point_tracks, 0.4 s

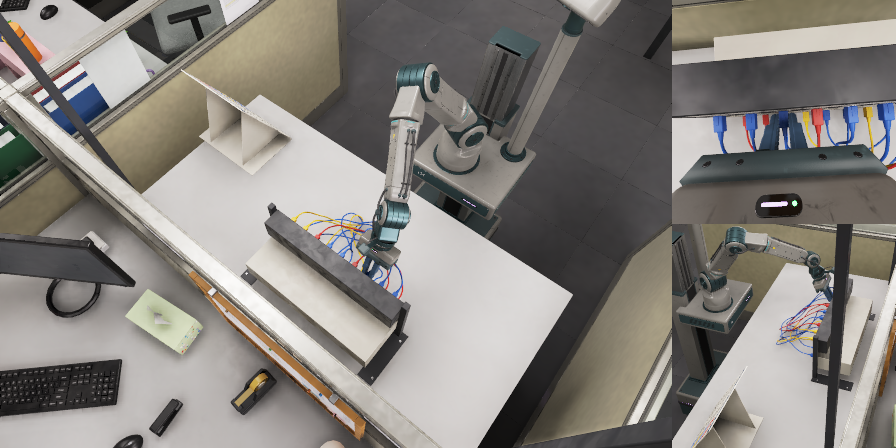R 91 140 1322, -25 74 63, -77 -54 33, 13. Base. Camera 1431, -4 -48 -88
0: (380.1, 242.4, 1.247)
1: (371.6, 275.7, 1.317)
2: (362.5, 269.0, 1.327)
base: (0.000, 0.000, 0.000)

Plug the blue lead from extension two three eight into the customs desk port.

0: (380.4, 242.0, 1.246)
1: (374.8, 277.6, 1.313)
2: (359.9, 266.7, 1.330)
